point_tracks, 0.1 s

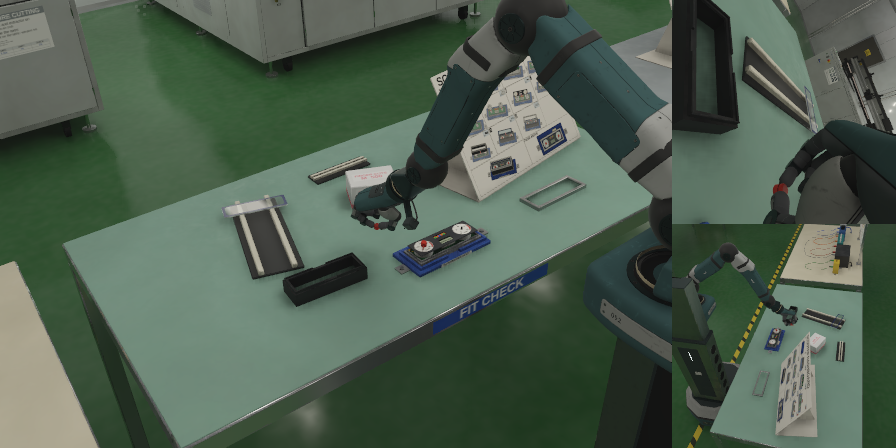R 85 7 1454, 16 58 80, -92 -21 33, 1, tips 17 34 106, 18 57 108, 6 43 69. Base. Camera 871, -7 -83 -56
0: (369.4, 190.8, 1.358)
1: (381.0, 227.2, 1.451)
2: (371.4, 225.1, 1.457)
3: (0.017, 0.034, 0.106)
4: (0.018, 0.057, 0.108)
5: (0.006, 0.043, 0.069)
base: (0.000, 0.000, 0.000)

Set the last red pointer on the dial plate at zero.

0: (391.6, 181.5, 1.350)
1: (402.7, 219.0, 1.442)
2: (393.7, 216.7, 1.449)
3: (0.017, 0.036, 0.105)
4: (0.018, 0.056, 0.107)
